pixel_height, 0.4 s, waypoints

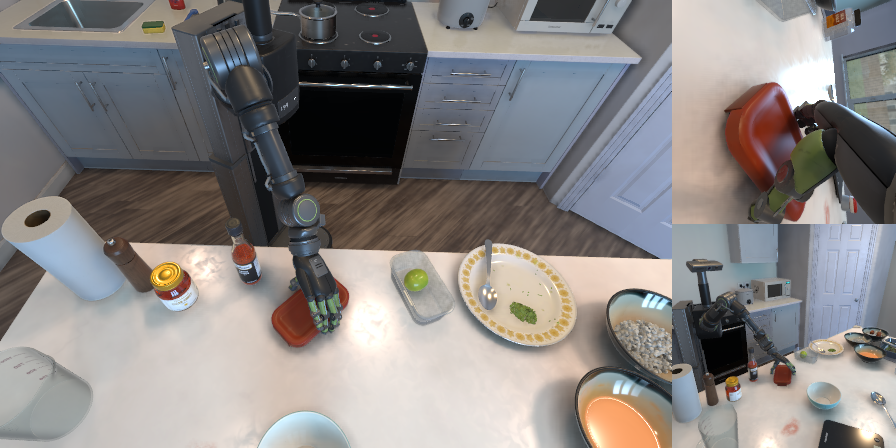R -36 669 310, -32 89 -32, 71 0 -70, 83, tips 16 -14 108, 25 112 103, 6 115 107, -11 111 105, -32 107 84. Camera 688, 2 78 63, 100 -2 0

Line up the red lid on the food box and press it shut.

R312306015500500500500t500511503i500491504m500495502r500494503l502494505
